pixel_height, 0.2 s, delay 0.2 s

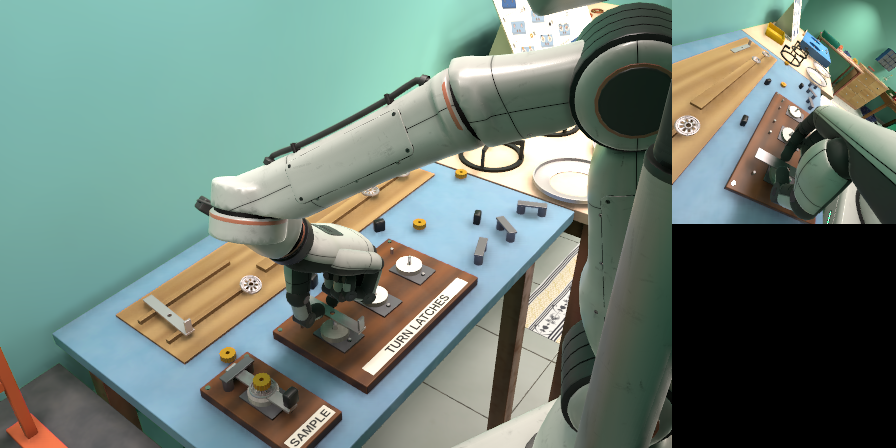R -40 683 753, -1 100 0, 71 1 71, 3, tips 24 48 155, 26 80 157, 9 64 90, -14 60 80, -31 60 72. Base. Camera 736, -2 57 82, 100 4 0

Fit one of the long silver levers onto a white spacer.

R329313051500500499498t502510496i502490495m500500500r500500500l501500500
